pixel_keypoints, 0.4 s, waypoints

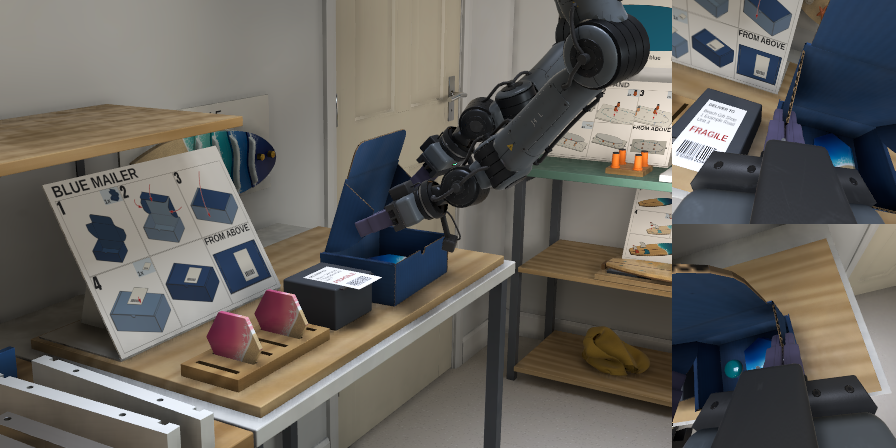R 154 -69 1852, -56 61 56, 58 -19 79, 6. L 54 5 1684, -81 33 48, 41 -26 87, 6. Base. Camera 589, -1 -97 -25

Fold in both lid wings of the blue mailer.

R634433495580471492591467501 L597518503538521499534527503
